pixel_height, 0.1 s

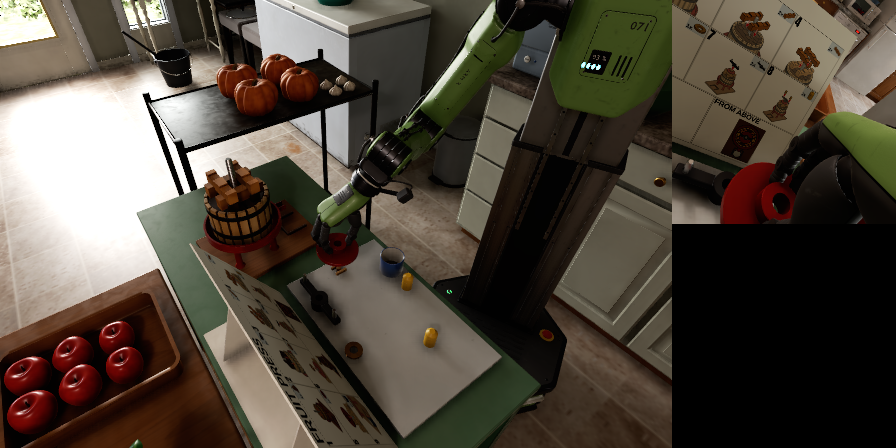R -6 610 594, -4 100 3, -94 -3 -34, 28, tips 16 25 124, 26 68 125, 5 67 125, -10 43 56. Base. Camera 771, -1 68 73, 100 2 0

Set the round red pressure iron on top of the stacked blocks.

R318223200503518502485t503539483i496478492m500480491r500500500 B500500500
